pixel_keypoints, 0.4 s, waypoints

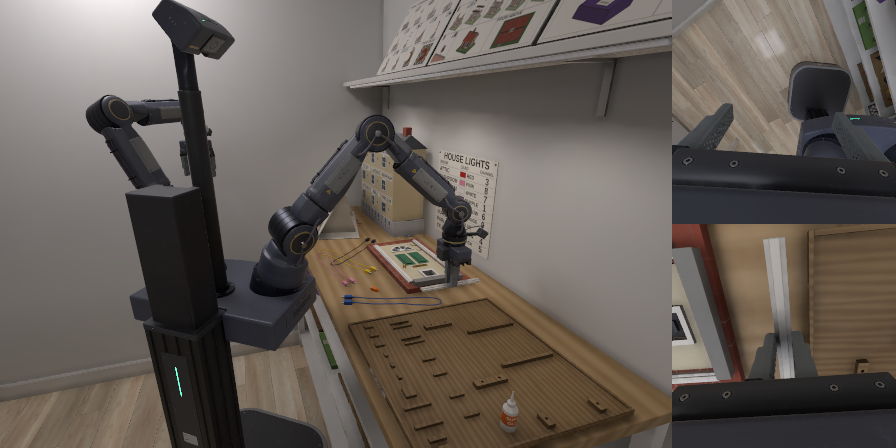R 345 171 1087, 3 95 32, 26 30 -92, 17. L -510 -191 1363, 3 95 32, 94 8 -34, 110. Base. Camera 1471, -3 -95 -32

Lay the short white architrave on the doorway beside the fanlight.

R592504625589551613592555629 L359374500378424500350422500 B500500500
